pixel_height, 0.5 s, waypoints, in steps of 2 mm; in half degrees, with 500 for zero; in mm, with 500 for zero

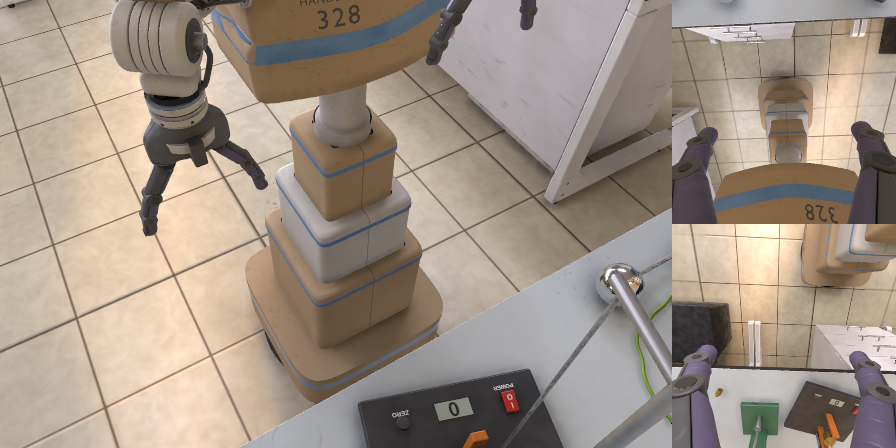R -164 539 453, 0 100 0, 87 0 49, 126, tips 0 -74 146, 0 74 147. L 184 422 628, 0 100 0, -87 0 -49, 126, tips 0 75 146, 0 -74 147. Camera 1709, 0 79 61, 100 1 0

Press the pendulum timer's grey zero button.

R206201585500500500393t500581503i500450510
